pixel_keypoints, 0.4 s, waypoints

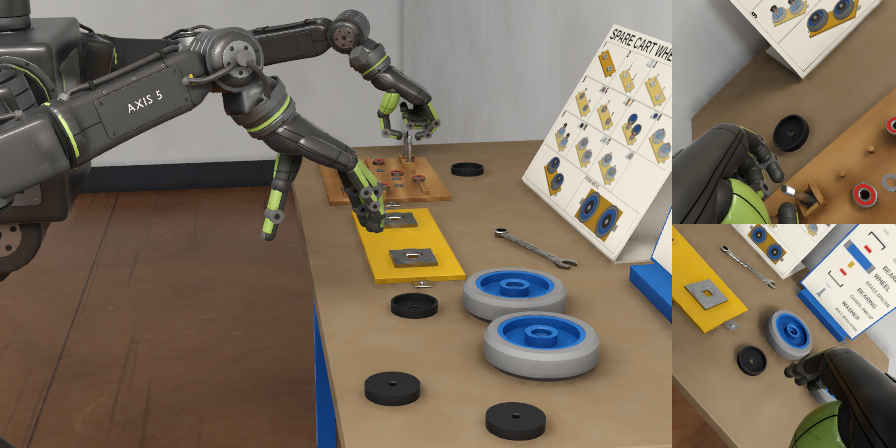R -19 0 1234, 2 95 30, 94 -12 32, 96, tips 15 -12 123, 21 106 124, 4 106 125, -13 107 122, -28 104 102. L 130 -147 1949, 2 95 31, -100 0 4, 10, tips 17 -29 106, 17 -65 108, 6 -43 74, -10 -40 66, -21 -39 59. Base. Camera 508, -2 -95 -31

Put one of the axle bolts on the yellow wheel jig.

R480344500 L571295502562394502581394502t500500500i500500500m500500500l500500500
